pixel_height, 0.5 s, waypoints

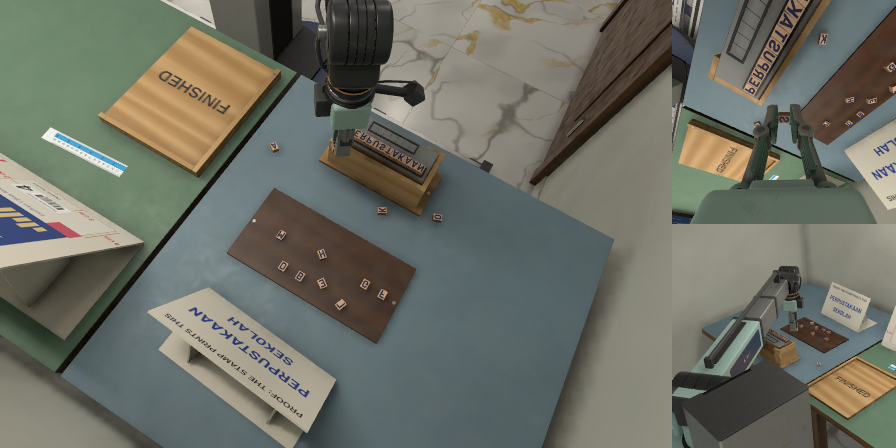R 53 608 391, 0 100 0, 11 0 -99, 15. Camera 743, 7 92 37, 100 -7 0

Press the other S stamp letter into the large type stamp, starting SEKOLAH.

R380099184505562489485
